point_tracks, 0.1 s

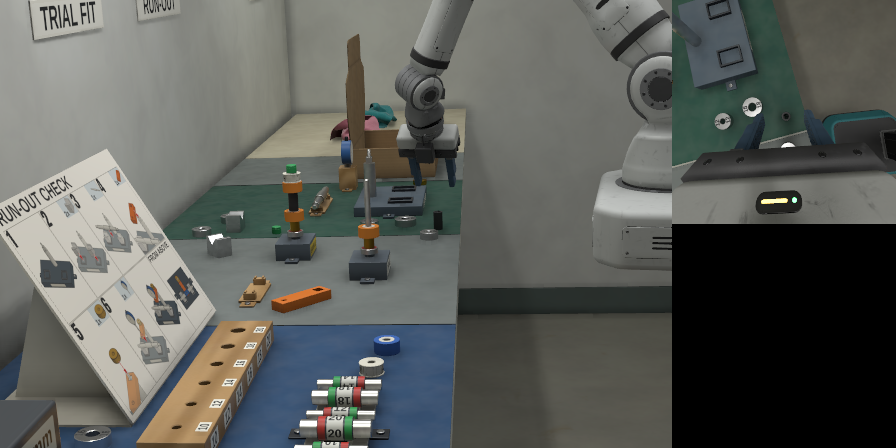R 194 -88 2076, 19 72 66, 95 3 -31, 57. Camera 514, -5 -97 -23
0: (425.8, 130.1, 1.996)
1: (415.0, 177.7, 2.088)
2: (453.3, 178.5, 2.064)

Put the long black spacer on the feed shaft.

0: (428.4, 135.9, 2.007)
1: (417.7, 182.7, 2.099)
2: (455.8, 183.6, 2.075)
